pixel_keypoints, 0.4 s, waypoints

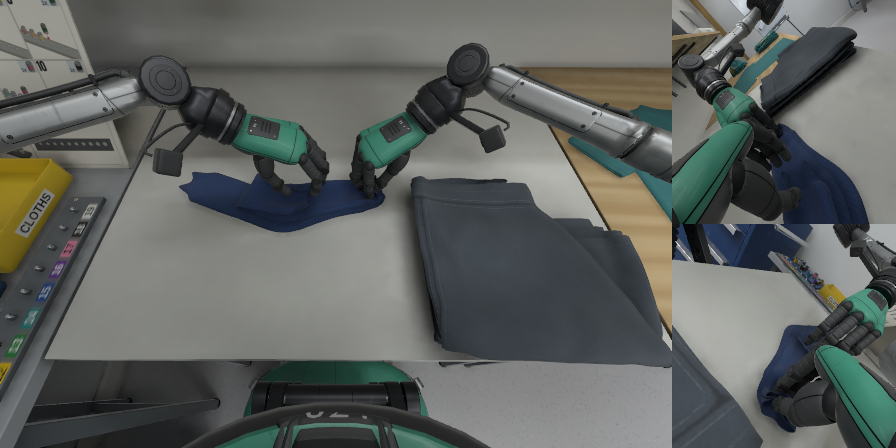R 66 -63 493, -12 54 83, -93 23 -28, 0, tips 15 40 125, 21 53 126, 4 53 126, -13 47 122, -28 48 109. L -61 -60 457, 19 50 84, -98 8 17, 33, tips 15 -23 125, 21 -71 125, 4 -71 125, -13 -72 122, -28 -74 109. Base. Head 0 48. Camera 1210, 0 -51 -86

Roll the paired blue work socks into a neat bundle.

R554369506541446506529450503t505540477i497476488m501488494l500500500 L413336461430430470458428471t500499500i500501500m500501500r500501500l500501500 B500500500 E500500
